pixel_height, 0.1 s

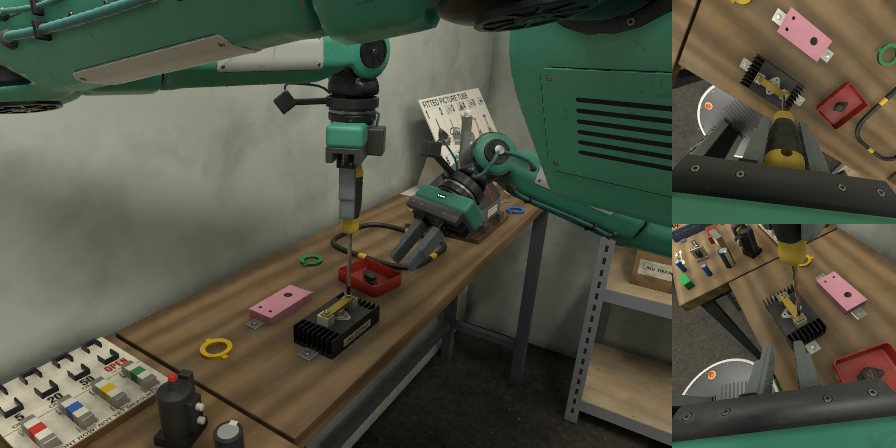R 105 312 677, -65 64 -41, -53 1 85, 24. L 19 221 657, -2 100 -1, 21 1 98, 31. Camera 414, 0 35 94, 100 0 0

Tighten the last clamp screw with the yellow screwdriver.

R404257103 L348209188501487499469
